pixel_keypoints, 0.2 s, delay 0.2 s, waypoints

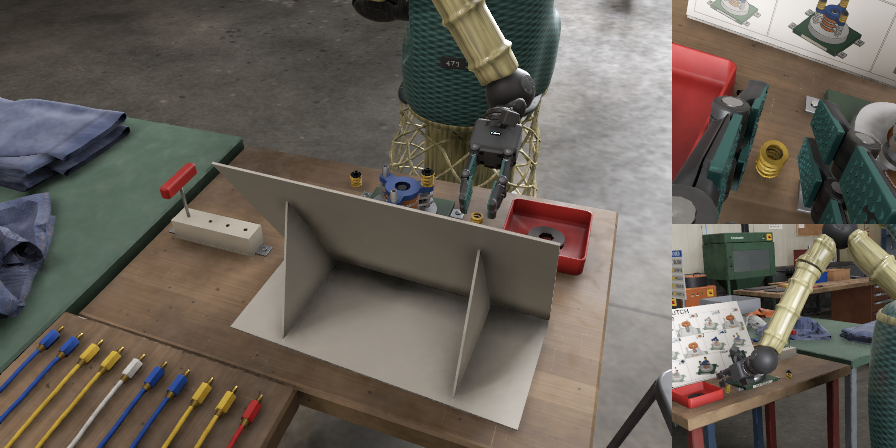R 241 -40 1002, -33 87 -36, -92 -20 35, 34. Camera 658, -7 -78 -62

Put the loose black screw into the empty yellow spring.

R660345436660455475627446478
